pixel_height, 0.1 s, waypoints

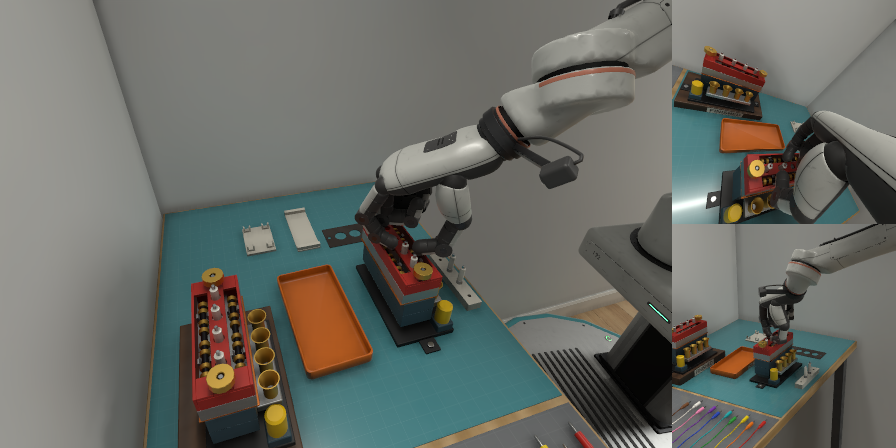R 102 354 419, -5 100 1, -95 -5 30, 8, tips 23 45 154, 25 87 156, 9 63 94, -14 59 83, -31 57 76. Base. Camera 462, 1 59 81, 100 -1 0

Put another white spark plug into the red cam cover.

R403250107500500500501t501500501i500501501m499500508r500499508l501499506 B499500500
